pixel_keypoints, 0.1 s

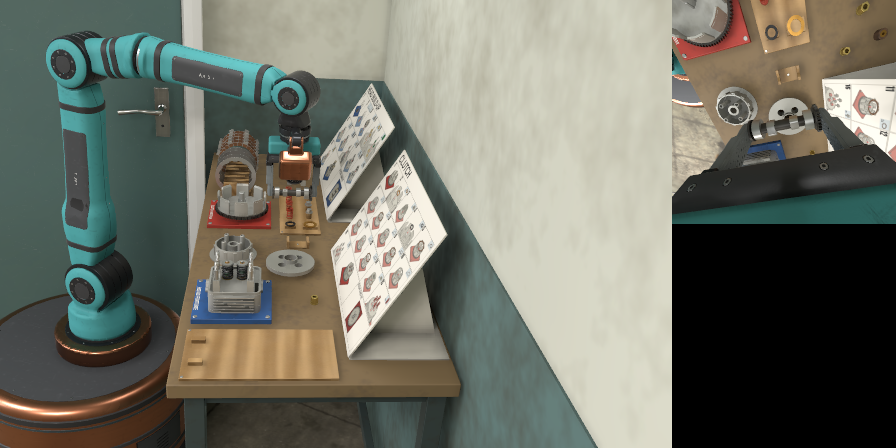R -98 -77 1558, -7 89 45, 99 2 11, 88. Camera 776, 7 -90 -44

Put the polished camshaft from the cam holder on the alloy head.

R442383453418461454464463454
